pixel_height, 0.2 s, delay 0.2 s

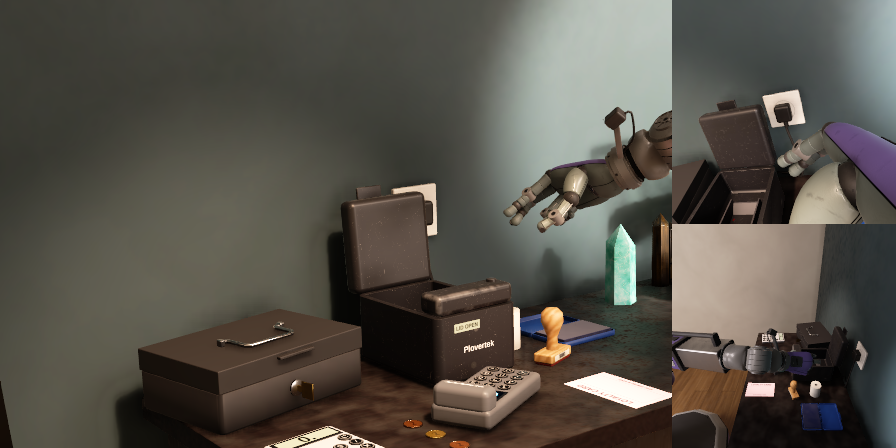R 263 288 1572, -74 61 -28, -38 -3 93, 66, tips 15 7 122, 24 88 123, 6 88 123, -9 32 78, -18 32 71. Camera 492, -1 18 98, 100 5 0

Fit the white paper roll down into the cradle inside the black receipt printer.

R561230169497495506501t500500500i500499500m500499500r500500499l501500500
